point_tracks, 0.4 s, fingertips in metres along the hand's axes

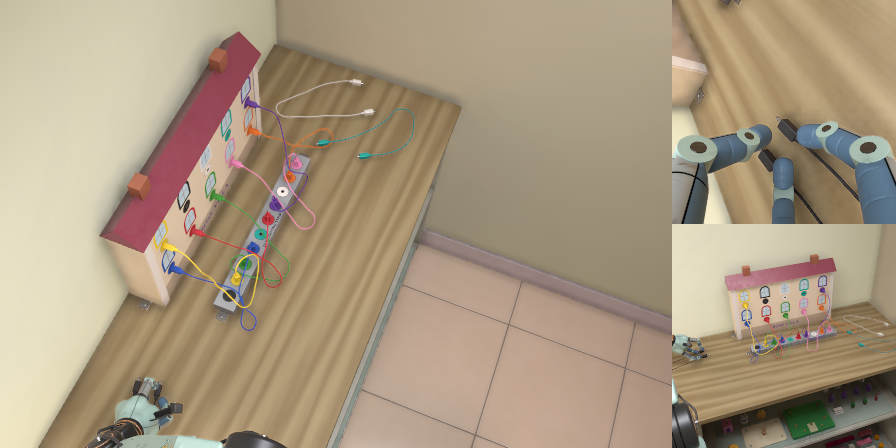R -378 356 1593, 7 -22 97, -14 96 23, 25, tips 0 -20 147, 18 10 146, -18 10 147. Base. Camera 2420, 4 -49 -87
0: (133.1, 422.8, 1.476)
1: (153.0, 385.4, 1.588)
2: (151.2, 405.1, 1.598)
3 thumb: (0.000, -0.020, 0.147)
4 index: (0.018, 0.010, 0.146)
5 middle: (-0.018, 0.010, 0.147)
base: (0.000, 0.000, 0.000)

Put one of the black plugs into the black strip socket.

0: (136.0, 416.4, 1.508)
1: (156.3, 380.2, 1.619)
2: (154.2, 399.6, 1.630)
